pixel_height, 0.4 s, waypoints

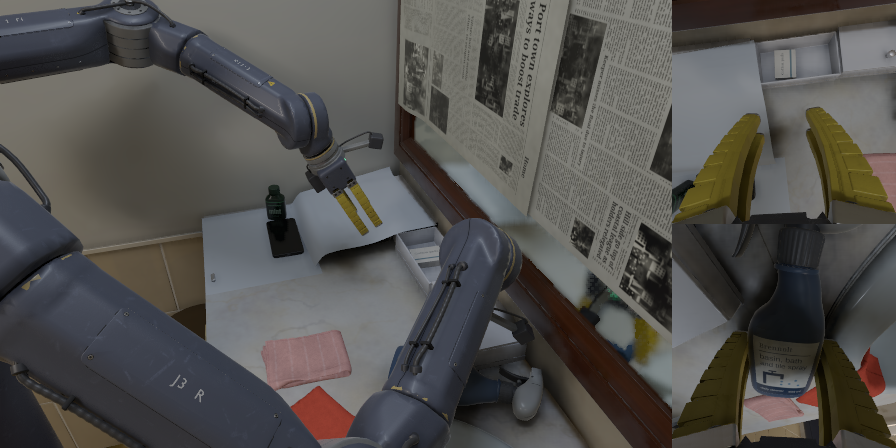R 130 628 521, -19 98 -2, -29 -7 -95, 81. L 36 514 826, 46 88 11, 24 0 -97, 56. Camera 647, -2 54 84, 100 4 0

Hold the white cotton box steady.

R432376026500500500495 L364215133500500500499
